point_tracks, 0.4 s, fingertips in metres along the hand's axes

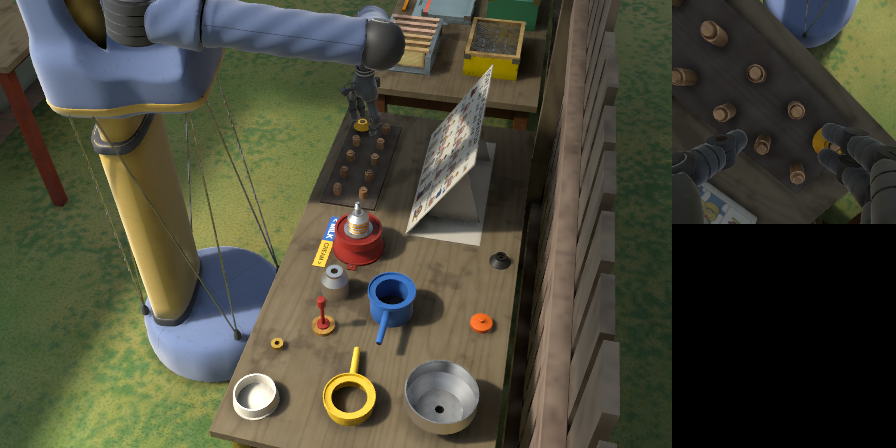R 95 -329 2321, 4 71 70, -41 -63 66, 81, tips 0 -53 177, 15 51 178, -15 51 178. Base. Camera 1507, -4 -71 -71
0: (364.1, 89.4, 2.237)
1: (371.3, 129.3, 2.288)
2: (357.7, 112.5, 2.355)
3 thumb: (0.000, -0.053, 0.177)
4 index: (0.015, 0.051, 0.178)
5 middle: (-0.015, 0.051, 0.178)
base: (0.000, 0.000, 0.000)

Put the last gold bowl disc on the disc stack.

0: (361.3, 83.3, 2.310)
1: (368.5, 122.1, 2.362)
2: (355.3, 105.8, 2.428)
